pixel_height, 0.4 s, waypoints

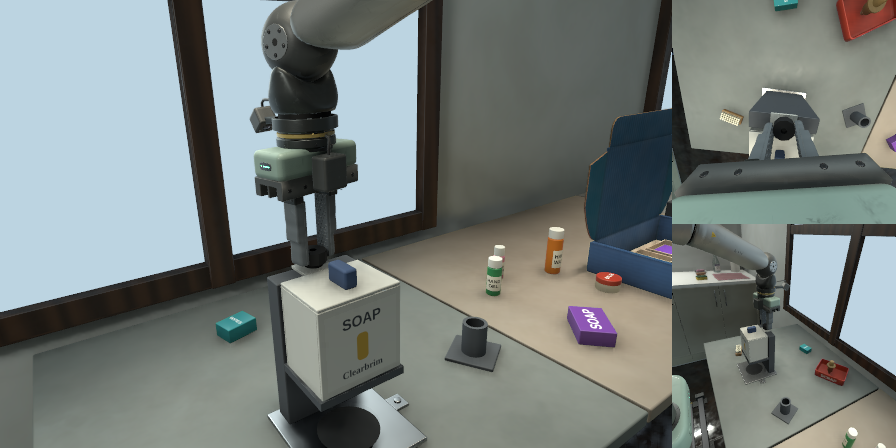R -35 193 494, 0 100 0, 71 0 70, 29. Camera 413, -1 31 95, 100 4 0

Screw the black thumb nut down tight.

R312247221500539500471
